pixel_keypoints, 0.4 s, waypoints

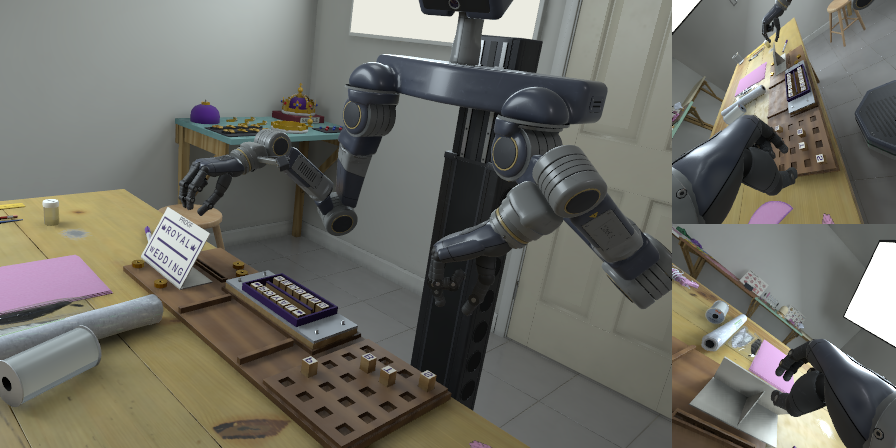R -300 -39 1213, -46 88 -6, -58 -36 -73, 20, tips 15 29 125, 24 64 125, 7 64 125, -10 40 66, -22 39 59. L 170 112 815, -10 94 32, 86 25 -45, 13, tips 15 -27 124, 15 -67 126, 7 -44 74, -10 -40 66, -21 -39 59. Base. Camera 530, 10 -94 -32

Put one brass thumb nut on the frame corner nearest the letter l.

R393402505376482508359469502t500494500i500506500m500506500r500500499l500500500 L631497500626619501607610499t500500500i500500500m500500500r500500500l500500500 B500500500
